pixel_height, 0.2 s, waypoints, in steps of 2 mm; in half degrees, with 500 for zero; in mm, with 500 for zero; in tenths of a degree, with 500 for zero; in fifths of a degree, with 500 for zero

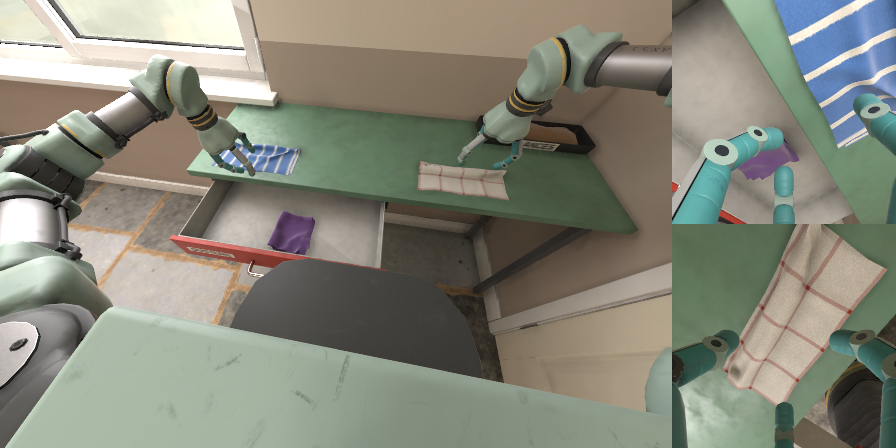R 383 394 484, 4 98 20, -17 21 -96, 84, tips 0 -49 147, 43 25 147, -43 25 147. L -264 442 489, 21 97 8, 15 -11 98, 60, tips 0 70 146, 8 -5 147, -29 -17 146. Base. Head 10 56. Camera 1244, 0 83 55, 100 0 0

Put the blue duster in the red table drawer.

R479154425500500500501t500500500i500500500m500500500 L247151404503500512500i500500500m500500500 B500500500
